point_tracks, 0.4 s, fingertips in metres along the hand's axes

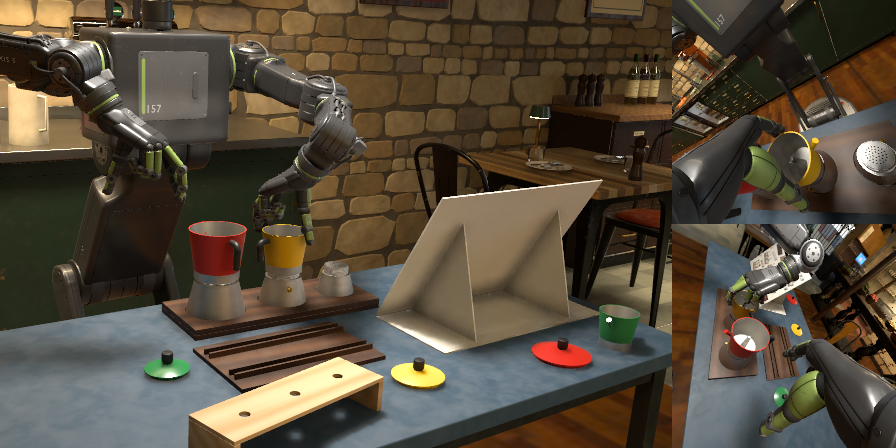R -314 -55 1366, -6 97 25, 100 6 -1, 96, tips 15 -12 123, 23 104 125, 6 107 125, -10 40 68, -21 38 63. L -94 14 1546, -8 96 26, 79 22 -57, 96, tips 16 12 123, 23 -105 124, 6 -105 126, -10 -40 66, -22 -39 60. Base. Camera 567, 6 -96 -26
0: (142.8, 116.0, 1.335)
1: (107.8, 187.0, 1.367)
2: (178.3, 191.3, 1.365)
3 thumb: (0.015, -0.012, 0.123)
4 index: (0.023, 0.104, 0.125)
5 middle: (0.006, 0.107, 0.125)
6 ring: (-0.010, 0.040, 0.068)
7 little: (-0.021, 0.038, 0.063)
10: (288.7, 167.4, 1.515)
11: (308.5, 238.1, 1.513)
12: (261.4, 223.8, 1.580)
13 thumb: (0.016, 0.012, 0.123)
14 index: (0.023, -0.105, 0.124)
15 middle: (0.006, -0.105, 0.126)
16 ring: (-0.010, -0.040, 0.066)
17 little: (-0.022, -0.039, 0.060)
base: (0.000, 0.000, 0.000)

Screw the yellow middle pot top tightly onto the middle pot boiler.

0: (156.1, 118.9, 1.350)
1: (120.9, 188.9, 1.381)
2: (190.6, 193.5, 1.379)
4 index: (0.023, 0.105, 0.125)
5 middle: (0.006, 0.106, 0.125)
6 ring: (-0.010, 0.040, 0.067)
7 little: (-0.021, 0.038, 0.060)
10: (289.3, 162.4, 1.513)
11: (309.2, 233.1, 1.512)
12: (261.8, 219.1, 1.578)
13 thumb: (0.015, 0.012, 0.124)
14 index: (0.024, -0.106, 0.124)
17 little: (-0.021, -0.039, 0.059)
